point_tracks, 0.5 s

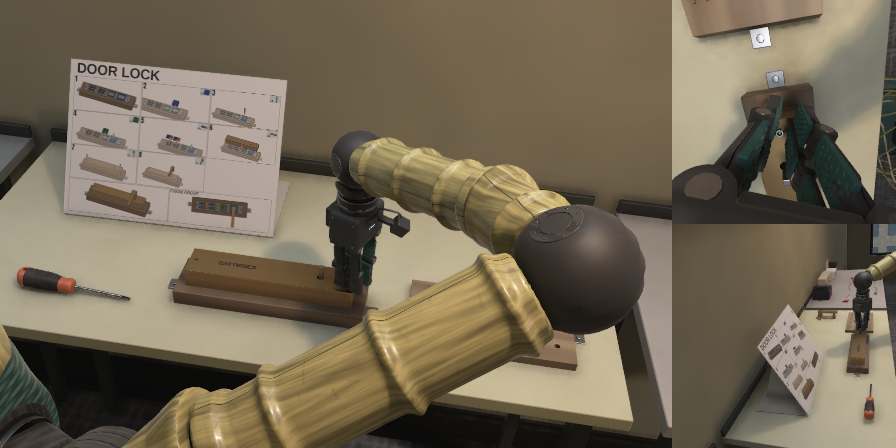R 29 87 1229, -3 79 61, -56 49 -66, 16. Base. Camera 910, 5 -79 -62
0: (355.6, 217.9, 1.155)
1: (358.2, 269.3, 1.241)
2: (346.5, 280.8, 1.217)
base: (0.000, 0.000, 0.000)

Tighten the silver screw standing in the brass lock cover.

0: (356.1, 214.5, 1.163)
1: (348.8, 264.3, 1.251)
2: (357.5, 277.4, 1.226)
